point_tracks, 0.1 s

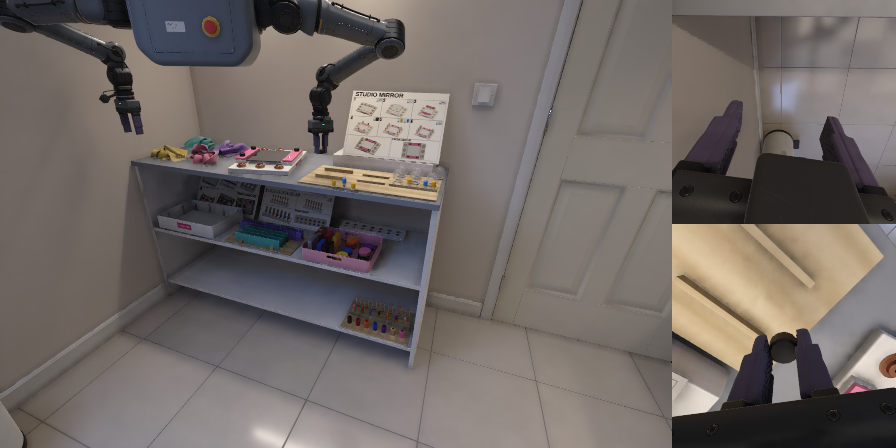R -63 -308 1344, -2 90 44, -87 21 -46, 25. L -853 -394 1358, -1 90 44, 86 24 -46, 76. Base. Camera 1239, 1 -90 -44
0: (319.7, 119.3, 1.291)
1: (324.6, 148.7, 1.354)
2: (315.0, 149.8, 1.334)
10: (124.7, 99.0, 1.305)
11: (139.1, 130.6, 1.336)
12: (126.1, 128.2, 1.380)
base: (0.000, 0.000, 0.000)

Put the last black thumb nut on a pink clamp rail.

0: (308.9, 118.1, 1.318)
1: (311.5, 147.2, 1.375)
2: (307.3, 147.7, 1.366)
10: (124.7, 98.9, 1.305)
11: (139.1, 130.5, 1.336)
12: (126.1, 128.2, 1.380)
